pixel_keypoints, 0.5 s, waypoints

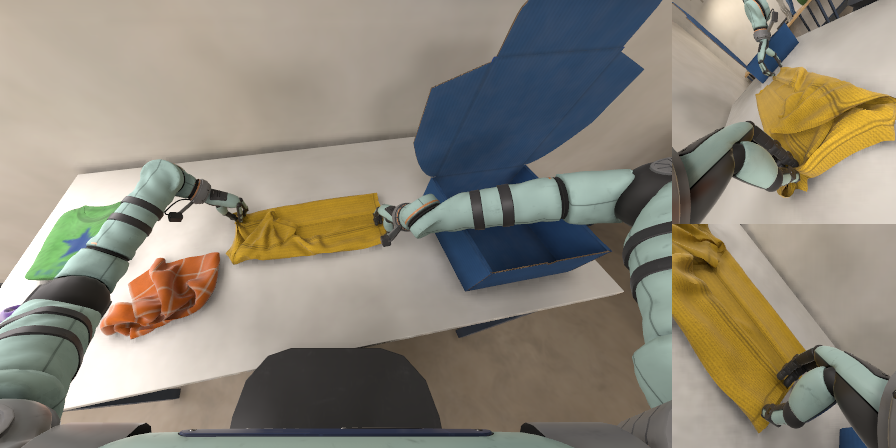R 131 13 640, 0 56 83, -34 -78 53, 35, tips 13 15 104, 18 63 105, 4 63 105. L -284 -17 665, 7 56 82, -98 21 -7, 0, tips 12 -29 105, 18 -40 105, 3 -40 104. Base. Head 0 48. Camera 564, 0 -57 -82

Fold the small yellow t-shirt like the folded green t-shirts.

R551473530547520530540501522t500500500i500499500m500499500 L384449499t506463479i495524485m502510494 B500500500
